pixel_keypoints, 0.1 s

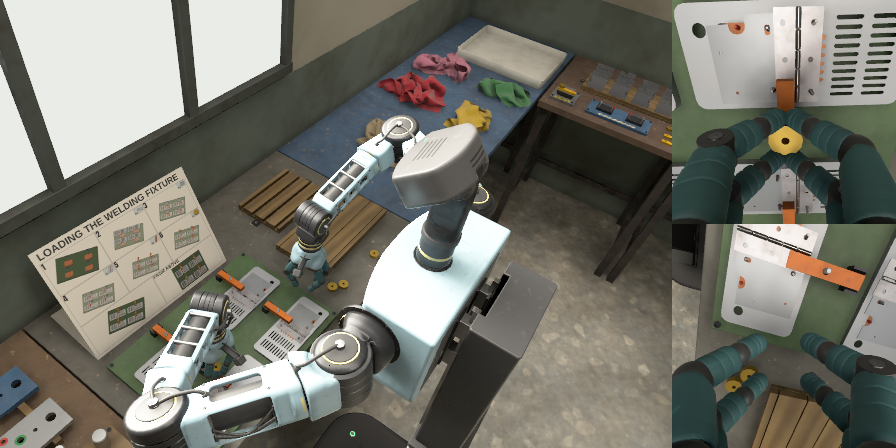R -77 143 1338, -11 70 70, -94 -30 14, 25, tips 18 -21 131, 19 20 131, -19 22 131, -19 -22 131. L -273 323 1186, -10 70 70, -61 52 -61, 0, tips 19 8 131, 19 -6 132, -19 -6 132, -19 7 131. Base. Camera 1139, 10 -70 -70

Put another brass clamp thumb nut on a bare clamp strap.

R496523531497578522485559537t500500500i500500500m500499500r500501500 L377666500t500497499i500505498m500506497r500493497 B500500500
